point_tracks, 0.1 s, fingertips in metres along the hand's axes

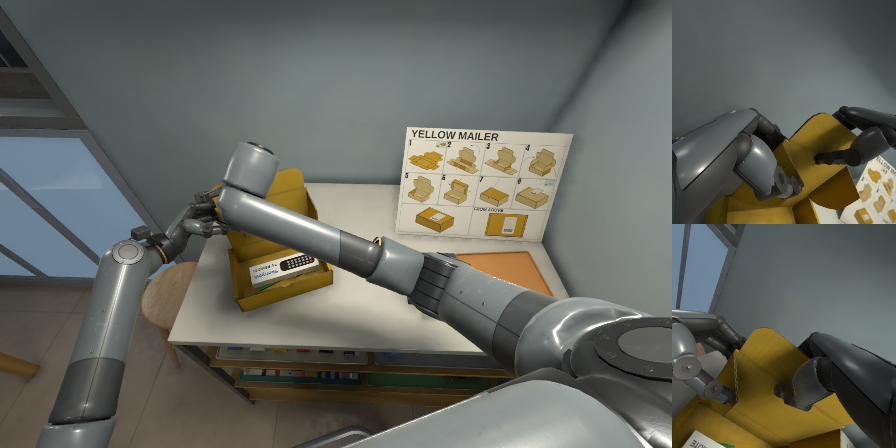R -190 -56 673, -4 56 83, -34 -79 51, 0, tips 16 38 123, 24 52 123, 6 52 124, -13 52 121. L -246 -17 678, 92 -10 38, 34 69 -64, 34, tips 16 -12 124, 25 -61 125, 6 -64 125, -14 -64 121. Base. Head -17 50. Camera 693, 0 -64 -77
0: (239.8, 159.8, 0.574)
1: (252.6, 201.7, 0.668)
2: (250.9, 195.2, 0.678)
3 thumb: (0.016, 0.038, 0.123)
4 index: (0.024, 0.052, 0.123)
5 middle: (0.006, 0.052, 0.124)
6 ring: (-0.013, 0.052, 0.121)
10: (169.1, 220.3, 0.632)
11: (229.5, 223.5, 0.661)
12: (227.0, 207.7, 0.695)
13 thumb: (0.016, -0.012, 0.124)
14 index: (0.025, -0.061, 0.125)
15 middle: (0.006, -0.064, 0.125)
16 ring: (-0.014, -0.064, 0.121)
base: (0.000, 0.000, 0.000)
head: (-0.295, 0.874)

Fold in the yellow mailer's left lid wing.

0: (241.0, 163.6, 0.583)
1: (253.6, 204.8, 0.676)
2: (252.0, 198.3, 0.687)
3 thumb: (0.020, 0.065, 0.110)
4 index: (0.023, 0.039, 0.117)
5 middle: (0.006, 0.042, 0.120)
6 ring: (-0.012, 0.046, 0.118)
10: (169.5, 220.0, 0.635)
11: (229.6, 222.3, 0.665)
12: (227.3, 208.3, 0.696)
13 thumb: (0.016, -0.013, 0.124)
14 index: (0.024, -0.054, 0.125)
15 middle: (0.006, -0.059, 0.125)
16 ring: (-0.014, -0.059, 0.121)
head: (-0.294, 0.873)
